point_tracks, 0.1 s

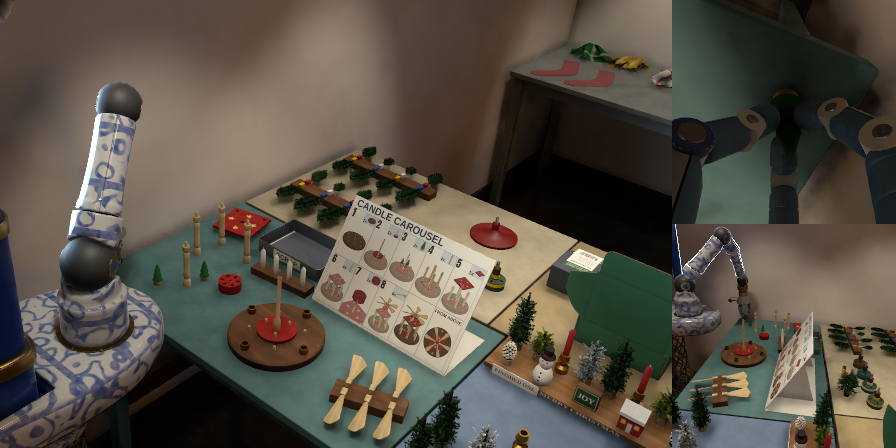R -595 109 1979, -9 85 51, -67 -43 60, 13, tips 0 -12 147, 14 8 146, -13 8 147. Base. Camera 1937, 9 -86 -51
0: (106.1, 225.7, 1.917)
1: (112.3, 267.4, 1.969)
2: (106.2, 261.6, 1.988)
3: (0.000, -0.012, 0.147)
4: (0.014, 0.008, 0.146)
5: (-0.013, 0.008, 0.147)
base: (0.000, 0.000, 0.000)

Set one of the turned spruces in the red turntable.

0: (106.1, 225.8, 1.917)
1: (111.1, 266.3, 1.973)
2: (107.3, 262.8, 1.985)
3: (0.000, 0.001, 0.139)
4: (-0.002, -0.001, 0.136)
5: (0.003, -0.001, 0.137)
